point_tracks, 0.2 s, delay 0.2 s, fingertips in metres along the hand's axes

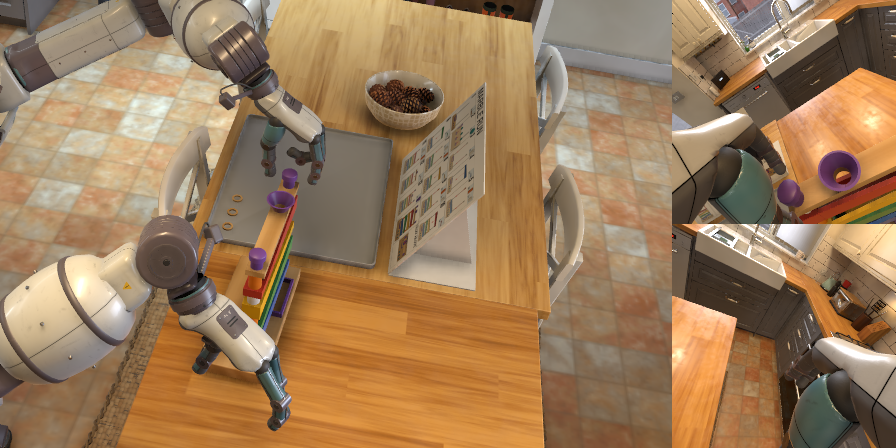R -140 239 1317, -12 75 66, 84 42 -33, 119, tips 21 -14 152, 30 130 154, 6 130 155. L -83 -100 1695, -12 75 65, -99 -16 1, 38, tips 21 -20 156, 24 -99 157, 8 -56 112. Base. Camera 1345, 12 -75 -65
0: (243.4, 332.3, 1.238)
1: (201.0, 364.5, 1.340)
2: (278.3, 410.5, 1.294)
3 thumb: (0.021, -0.014, 0.152)
4 index: (0.030, 0.130, 0.154)
5 middle: (0.006, 0.130, 0.155)
10: (296.4, 117.2, 1.616)
11: (275.3, 167.3, 1.695)
12: (305.7, 172.4, 1.694)
13 thumb: (0.021, -0.020, 0.156)
14 index: (0.024, -0.099, 0.157)
15 middle: (0.008, -0.056, 0.112)
base: (0.000, 0.000, 0.000)

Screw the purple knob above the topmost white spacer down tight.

0: (243.2, 332.6, 1.238)
1: (200.8, 364.6, 1.339)
2: (278.1, 410.7, 1.294)
10: (296.4, 117.2, 1.616)
11: (254.0, 163.8, 1.695)
12: (327.0, 176.0, 1.694)
13 thumb: (0.022, 0.013, 0.152)
14 index: (0.034, -0.130, 0.154)
15 middle: (0.009, -0.128, 0.155)
